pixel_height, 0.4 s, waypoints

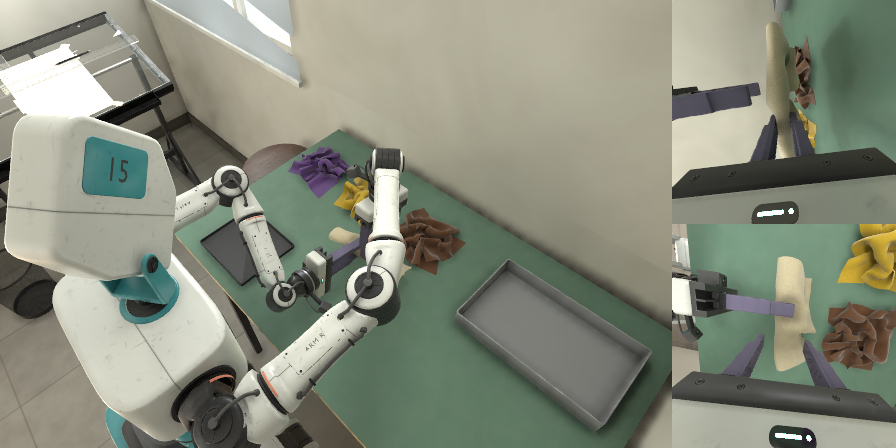R 38 865 660, -9 99 -8, 73 12 67, 73. L -8 914 697, 72 18 67, -13 98 -12, 22. Base. Camera 1025, -6 76 65, 100 7 0

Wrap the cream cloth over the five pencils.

R374252132502500498500 L358246111500500500497 B500500500
